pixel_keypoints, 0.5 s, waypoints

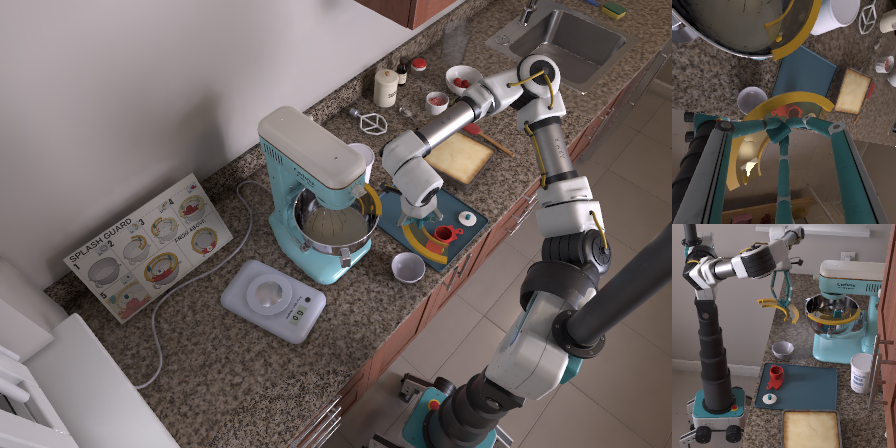R 216 -20 1214, 17 22 96, 79 -62 0, 9, tips 0 -12 199, 8 5 198, -10 6 199. Base. Camera 1296, 0 -56 -83

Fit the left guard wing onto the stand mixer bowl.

R547525446542540452548531454t500508497i494496498m511491495 B500500500
